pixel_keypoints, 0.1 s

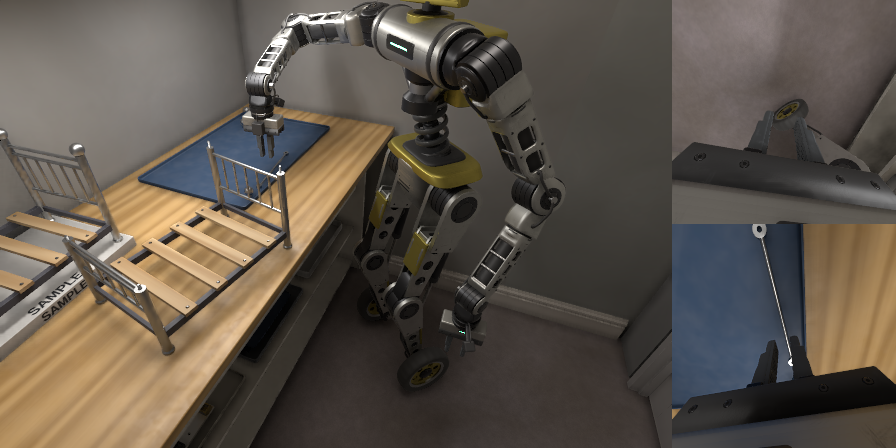R -213 -219 1172, -1 79 61, 96 18 -21, 18. L 330 346 1051, 0 79 61, -92 -24 30, 30. Base. Camera 1430, 0 -79 -62

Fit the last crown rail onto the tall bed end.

R426338501425393501436395501 L626644500 B500500500
